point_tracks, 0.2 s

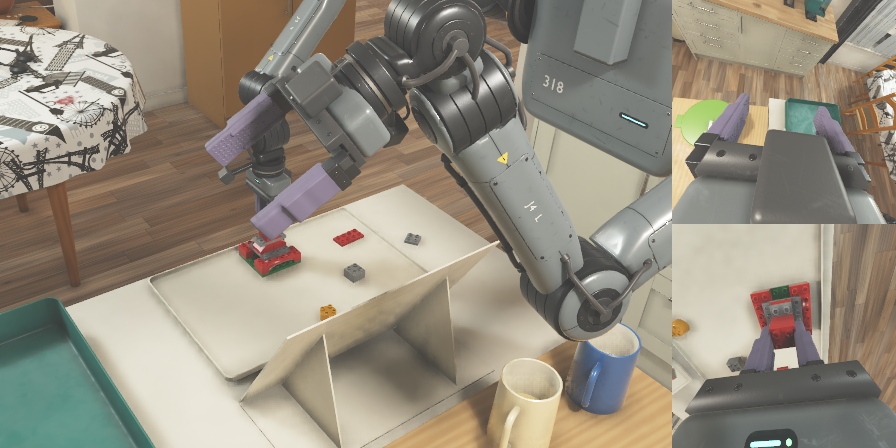R -138 -3 1576, -3 83 56, -60 -46 66, 31. L -78 -35 664, -78 63 6, -47 -64 61, 94. Base. Camera 984, 3 -83 -56
0: (267.2, 170.9, 1.509)
1: (274.7, 227.2, 1.559)
2: (261.5, 215.9, 1.592)
10: (352.8, 94.4, 0.657)
11: (220.6, 144.4, 0.699)
12: (272.5, 224.5, 0.630)
base: (0.000, 0.000, 0.000)

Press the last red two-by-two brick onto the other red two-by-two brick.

0: (267.2, 171.1, 1.509)
1: (270.7, 223.9, 1.569)
2: (265.4, 219.3, 1.583)
10: (352.8, 94.7, 0.657)
11: (220.6, 144.7, 0.699)
12: (272.6, 224.8, 0.630)
